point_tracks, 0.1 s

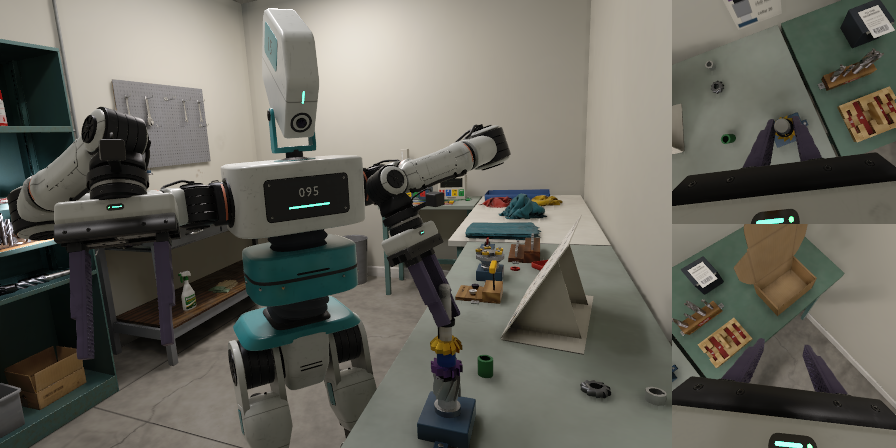R -233 131 491, 19 94 -28, -96 11 -26, 72. L 198 163 789, 41 91 -10, -61 19 -77, 33. Base. Camera 1325, -7 -98 -19
0: (120.7, 237.8, 0.525)
1: (169.8, 332.7, 0.503)
2: (80.6, 347.8, 0.479)
10: (417.2, 252.4, 0.801)
11: (439.4, 318.9, 0.769)
12: (451.6, 308.7, 0.809)
base: (0.000, 0.000, 0.000)

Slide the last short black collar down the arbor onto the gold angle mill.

0: (120.9, 237.9, 0.525)
1: (170.0, 332.8, 0.503)
2: (80.7, 347.9, 0.479)
10: (417.5, 261.6, 0.804)
11: (440.8, 327.1, 0.776)
12: (450.7, 318.5, 0.809)
